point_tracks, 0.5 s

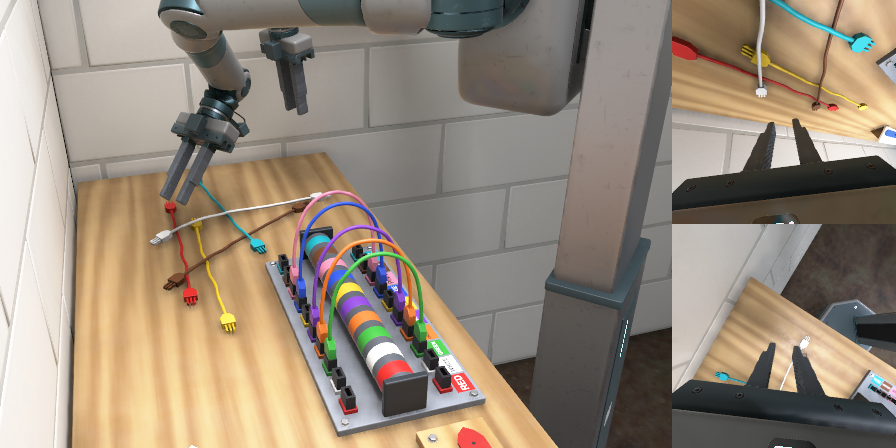R -88 -261 1597, 12 83 55, 65 35 -68, 32. L -314 -56 1406, -38 90 -21, 84 24 -48, 32. Base. Camera 710, -1 -89 -46
0: (286.6, 53.4, 1.532)
1: (288.2, 102.4, 1.615)
2: (302.5, 108.0, 1.580)
10: (199.9, 140.4, 1.432)
11: (183.8, 197.2, 1.394)
12: (164.3, 191.3, 1.419)
base: (0.000, 0.000, 0.000)

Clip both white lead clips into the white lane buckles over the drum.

0: (291.2, 56.6, 1.503)
1: (298.4, 105.2, 1.589)
2: (309.6, 111.7, 1.549)
10: (195.7, 164.9, 1.474)
11: (167.8, 215.9, 1.430)
12: (153.0, 208.0, 1.462)
